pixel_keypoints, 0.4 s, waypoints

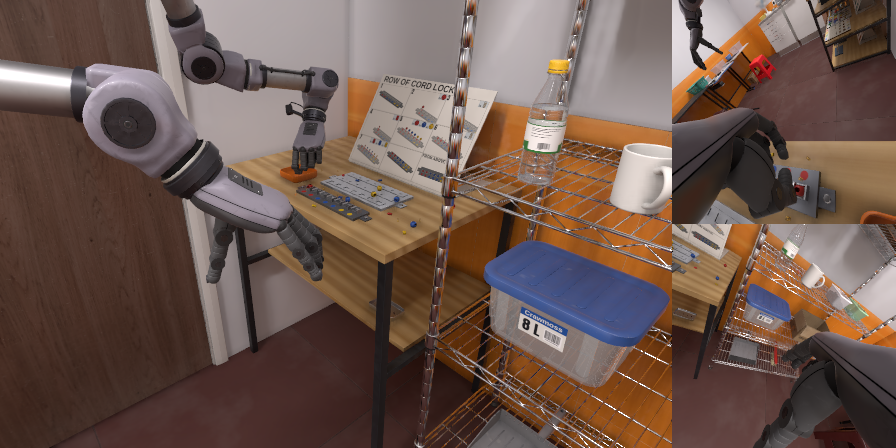R -89 53 529, 1 89 46, 97 -12 22, 96, tips 15 -12 123, 26 105 124, 5 106 125, -16 106 122, -40 102 103. L -86 -138 1177, 0 89 46, 22 -45 87, 3, tips 16 -33 108, 22 -59 109, 5 -43 74, -11 -40 66, -27 -37 59. Base. Camera 1273, -1 -89 -45

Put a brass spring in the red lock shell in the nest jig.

R417425500378573500473553500t500500500i500500500r500500500 L461363495462426498464431492t500500501i500499501m500500500r500500501l500500500 B500500500
